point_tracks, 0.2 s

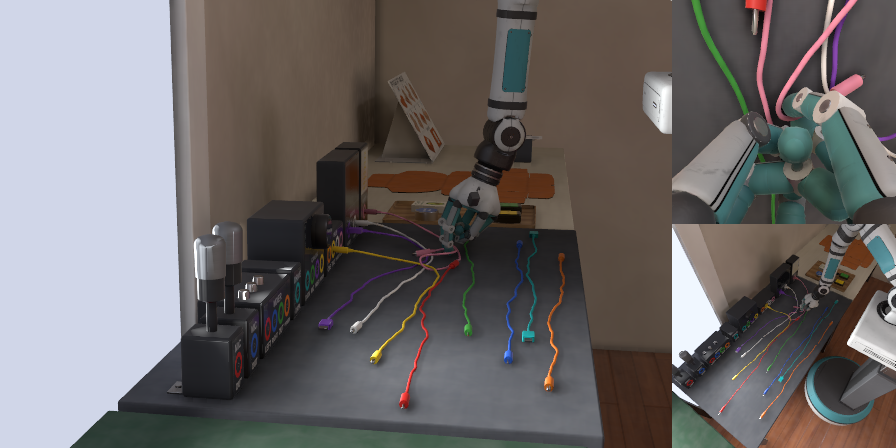R 240 50 2123, -37 91 17, -36 -31 88, 20, tips 0 18 119, 13 -5 147, 8 12 148, 17 -13 98, 23 8 76. Base. Camera 519, 0 -98 -21
0: (477.3, 193.2, 2.103)
1: (458.6, 251.1, 2.106)
2: (449.5, 244.5, 2.141)
3: (0.000, 0.018, 0.119)
4: (0.013, -0.005, 0.147)
5: (0.008, 0.012, 0.148)
6: (0.017, -0.013, 0.098)
7: (0.023, 0.008, 0.076)
base: (0.000, 0.000, 0.000)

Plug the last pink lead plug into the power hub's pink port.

0: (477.3, 193.2, 2.103)
1: (459.1, 251.5, 2.104)
2: (449.0, 244.1, 2.143)
3: (0.000, 0.028, 0.100)
4: (0.012, -0.003, 0.147)
5: (0.007, 0.010, 0.147)
6: (0.012, -0.017, 0.094)
7: (0.019, 0.006, 0.093)
